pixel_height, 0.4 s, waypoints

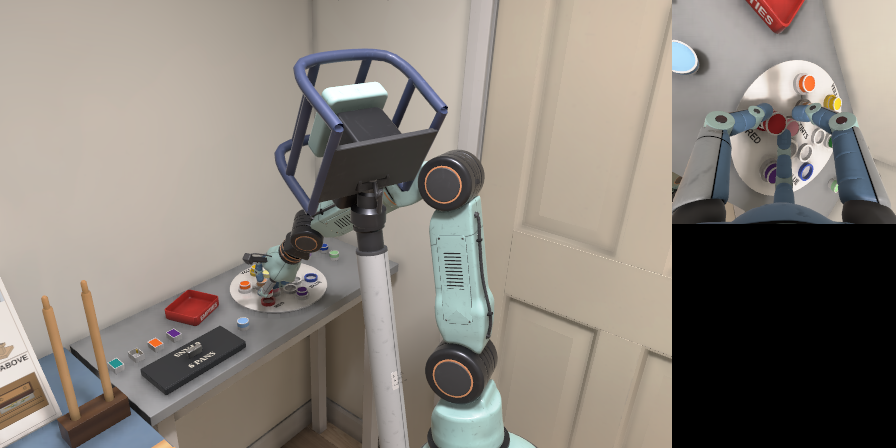R -179 727 1202, -47 79 40, 27 -31 91, 28, tips 0 -23 147, 16 10 145, -20 12 146. Base. Camera 787, 0 42 91, 100 0 0

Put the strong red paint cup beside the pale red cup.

R265286054500500500485t500503499i500499500m503496498
